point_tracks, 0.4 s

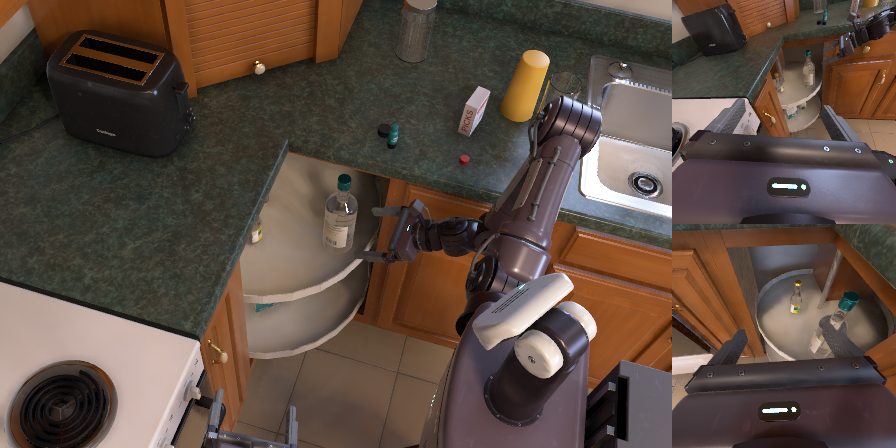R 74 20 1482, -84 -3 54, 35 -79 50, 110. L -129 292 1059, -2 -58 82, 93 28 22, 110. Camera 1494, 6 -59 -80
0: (417.0, 234.1, 1.418)
1: (358.5, 255.6, 1.450)
2: (377.5, 209.4, 1.515)
10: (247.0, 472.6, 0.961)
11: (292.6, 415.1, 1.073)
12: (214.4, 396.8, 1.045)

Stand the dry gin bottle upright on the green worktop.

0: (407.5, 236.4, 1.427)
1: (349.6, 246.0, 1.480)
2: (383.0, 208.5, 1.539)
10: (247.0, 472.8, 0.961)
11: (292.5, 415.2, 1.073)
12: (214.4, 396.9, 1.045)
